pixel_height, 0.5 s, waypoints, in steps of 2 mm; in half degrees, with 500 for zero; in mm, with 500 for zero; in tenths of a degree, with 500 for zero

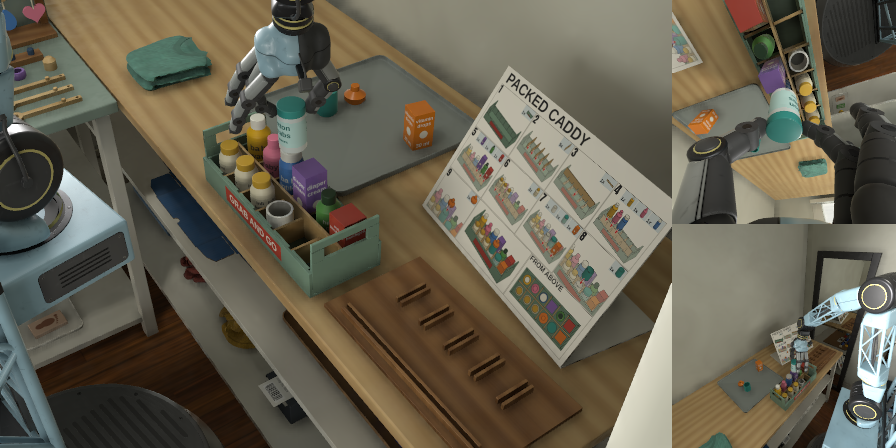R -74 726 1109, -6 97 25, -98 -1 -19, 41, tips 0 -33 175, 30 95 176, 0 31 177, -30 95 176. Base. Camera 1778, 0 67 75, 100 0 0

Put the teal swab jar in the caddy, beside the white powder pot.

R290108525500506500486t500524492i500500500m500463485r500500500 B500500500
